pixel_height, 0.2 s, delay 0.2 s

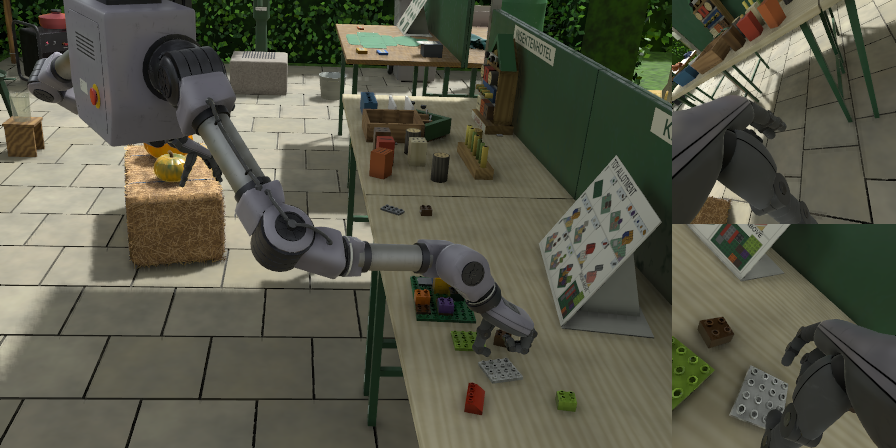R 350 777 1174, 1 100 0, 99 -1 12, 34, tips 15 13 112, 24 80 113, 5 44 74, -11 40 66, -27 38 59. L -375 793 2081, 0 100 0, -84 0 -54, 96, tips 15 12 123, 26 -105 124, 5 -106 125, -16 -106 122, -40 -102 103. Base. Camera 819, 2 40 91, 100 -4 0

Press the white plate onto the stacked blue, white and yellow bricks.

R501368010500500500499t500500500i500500500m500500500r500500500l500500500 L200179025 B500500500
